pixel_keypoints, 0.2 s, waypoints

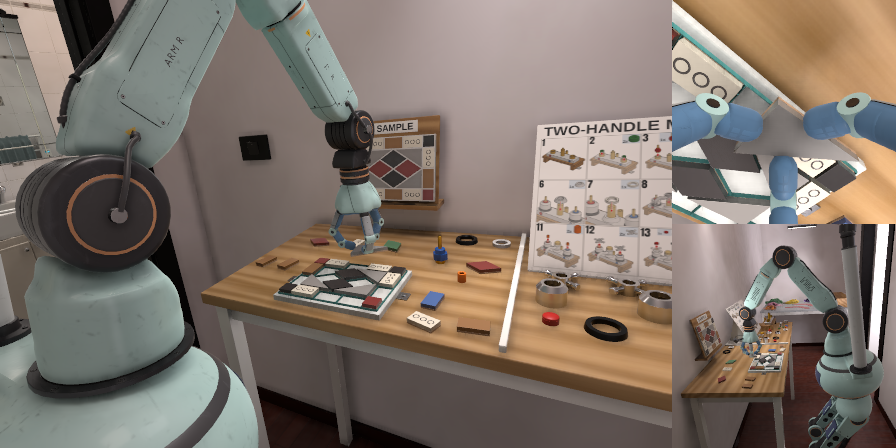R 58 54 796, 12 94 31, 96 -3 -29, 28, tips 0 -22 132, 20 10 133, -19 10 132. Base. Camera 348, -11 -95 -30

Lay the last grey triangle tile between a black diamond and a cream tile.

R496463491495543489509544493t500503498i492497496m507497496 B500500500
